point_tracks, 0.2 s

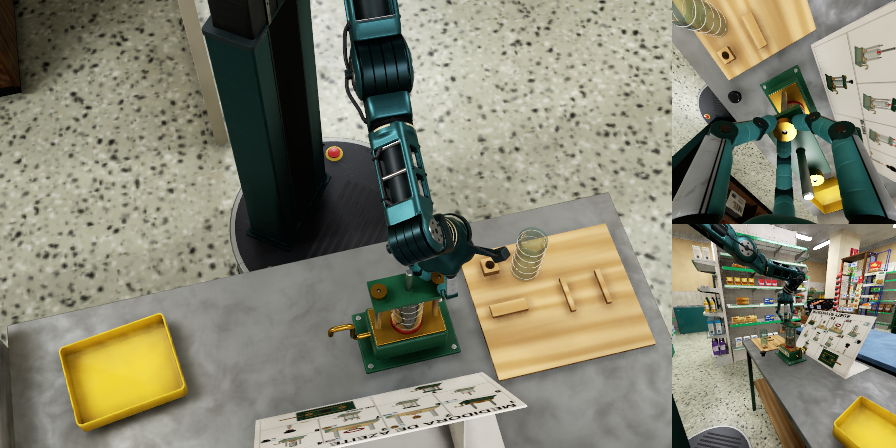R 172 88 1594, 4 48 88, -70 64 -32, 21, tips 0 -18 151, 17 10 151, -16 9 151. Base. Camera 1668, -4 -48 -88
0: (442.2, 242.1, 1.489)
1: (446.0, 267.5, 1.601)
2: (429.9, 283.6, 1.588)
3: (0.000, -0.018, 0.151)
4: (0.017, 0.010, 0.151)
5: (-0.016, 0.009, 0.151)
base: (0.000, 0.000, 0.000)

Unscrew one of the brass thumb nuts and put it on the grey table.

0: (442.7, 242.7, 1.489)
1: (443.6, 270.9, 1.598)
2: (433.1, 281.1, 1.590)
3: (0.000, -0.014, 0.150)
4: (0.012, 0.007, 0.149)
5: (-0.011, 0.006, 0.149)
